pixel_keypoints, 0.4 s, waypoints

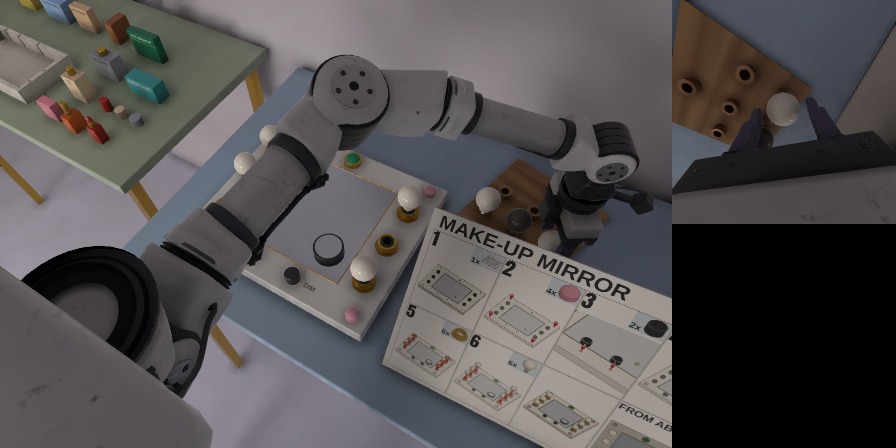R 378 28 814, 7 55 83, -2 83 -55, 61. Base. Camera 787, -6 -55 -83

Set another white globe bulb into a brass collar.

R736470518706501515717560516 B500500500
